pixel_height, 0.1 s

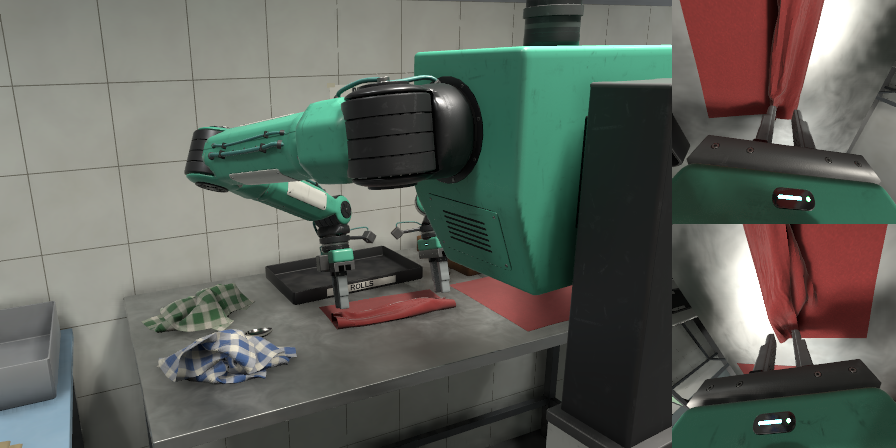R 240 517 1263, 11 94 -32, -28 34 90, 24. L 1 518 1187, 9 94 -31, 28 -33 -90, 24. Base. Camera 567, -1 27 96, 100 3 0

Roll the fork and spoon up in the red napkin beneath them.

R444288049516500504500 L343305047516500504500
